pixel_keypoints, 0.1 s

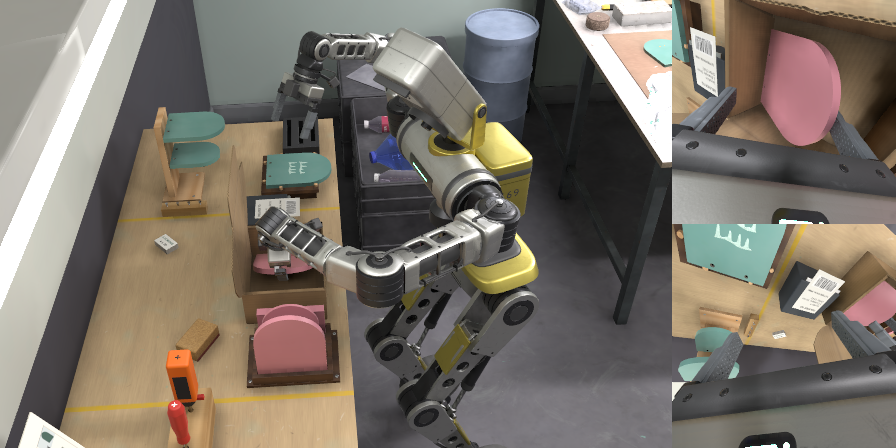R -117 -253 1944, -32 89 34, 65 46 -60, 110. L -124 65 1757, 1 30 95, 6 95 -30, 110. Base. Camera 1277, -4 -77 -64

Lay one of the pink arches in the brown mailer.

R468285500 L442532509448601503446518510
